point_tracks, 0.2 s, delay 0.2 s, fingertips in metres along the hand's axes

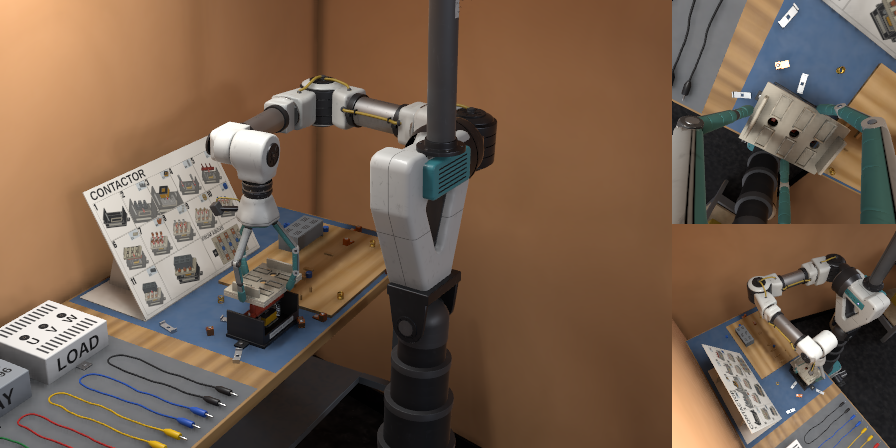R -158 124 1987, -2 91 42, 49 -36 79, 107, tips 0 -58 199, 53 32 200, -52 31 200. Base. Camera 1886, 2 -91 -42
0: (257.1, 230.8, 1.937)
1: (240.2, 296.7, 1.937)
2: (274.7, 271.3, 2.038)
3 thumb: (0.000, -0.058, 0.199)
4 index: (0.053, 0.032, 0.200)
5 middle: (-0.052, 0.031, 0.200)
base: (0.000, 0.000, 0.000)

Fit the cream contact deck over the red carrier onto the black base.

0: (256.5, 236.8, 1.942)
1: (241.8, 300.9, 1.948)
2: (272.2, 278.3, 2.037)
3 thumb: (0.000, -0.046, 0.199)
4 index: (0.031, 0.022, 0.199)
5 middle: (-0.029, 0.021, 0.199)
